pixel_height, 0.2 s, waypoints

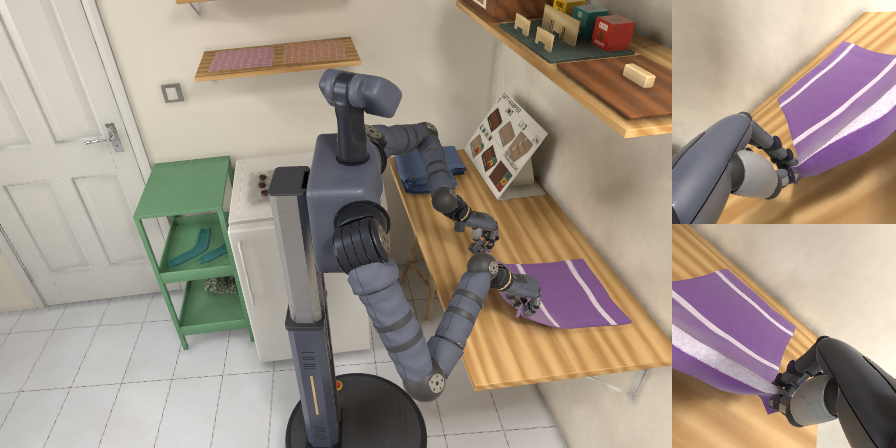R 431 1003 952, 17 99 2, 97 -17 16, 1, tips 16 36 125, 22 52 126, 4 52 126, -12 47 122, -28 49 109. L 392 993 1191, 16 99 1, -99 16 -2, 0, tips 17 -39 125, 23 -52 126, 8 -51 126, -12 -47 122, -28 -49 109. Base. Camera 1103, -4 59 81, 100 7 0

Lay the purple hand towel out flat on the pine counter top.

R514309085499499511499t504541479i496475488m501488494r500500500l500500500 L477252090500500510500t504461478i495524488m497512494r500500500l500500500 B500500500
